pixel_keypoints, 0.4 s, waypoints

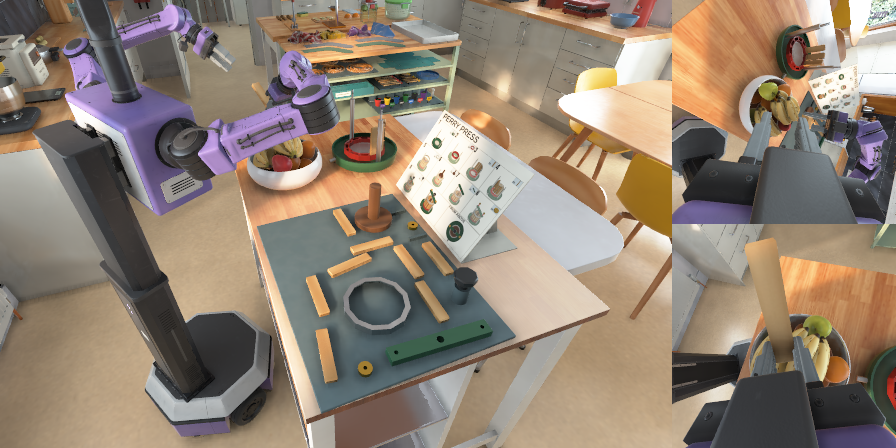R -211 -388 1287, -45 34 83, 70 -44 56, 26. L -379 -568 1345, 75 59 30, 53 -26 -81, 34. Base. Camera 1674, -1 -77 -64

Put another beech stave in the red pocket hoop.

R433287552418316553422314541 L364223500395253500391266500 B500500500
